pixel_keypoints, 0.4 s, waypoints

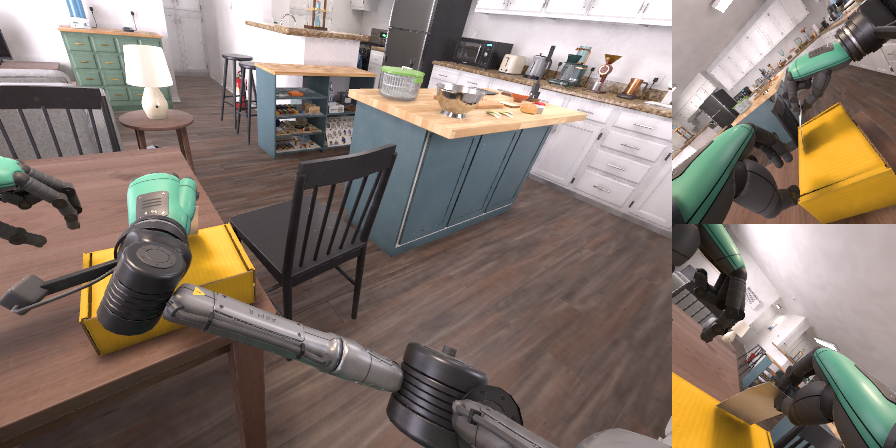R -251 -15 458, -21 14 97, -24 -97 8, 0, tips 14 43 124, 24 52 126, 8 53 124, -10 43 56, -22 42 51. L -393 6 419, 19 62 76, -72 61 -32, 30, tips 15 -25 124, 24 -69 126, 6 -70 125, -9 -40 66, -21 -39 60. Base. Head -25 20. Camera 1192, 11 -82 -56

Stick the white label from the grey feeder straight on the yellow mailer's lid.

R306472503338502502334483501t504522490i496489495m497486492r500499500l501499500 L129404500197524498237488502t500500500i500500500m500500500r500500500l500500500 B500500500
